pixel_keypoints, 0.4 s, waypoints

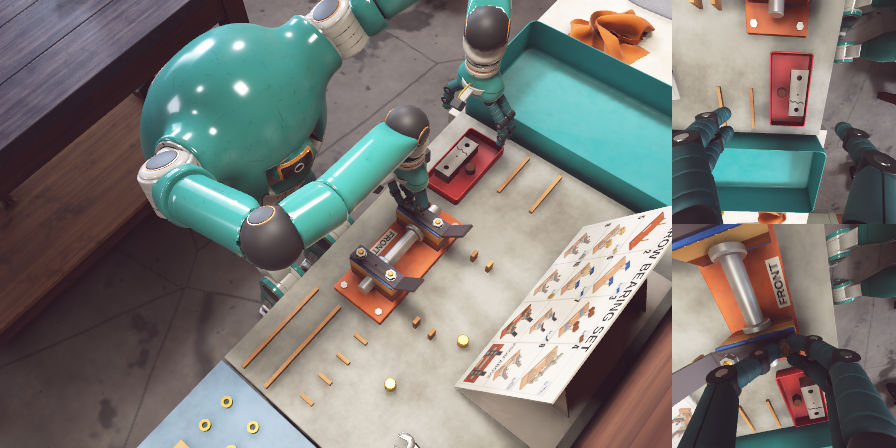R 141 -45 1291, 11 48 87, -57 -69 45, 7, tips 0 -13 145, 12 12 146, -12 11 146. L 267 -200 1277, 10 49 87, -74 -55 39, 115, tips 0 66 145, 12 -65 147, -12 -65 147. Base. Camera 1209, -11 -49 -86

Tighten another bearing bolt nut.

R569411499570469501572456498t500510496i500494498m500493497 L642279500607317501668370499t500500500i500500500m500500500 B499500500
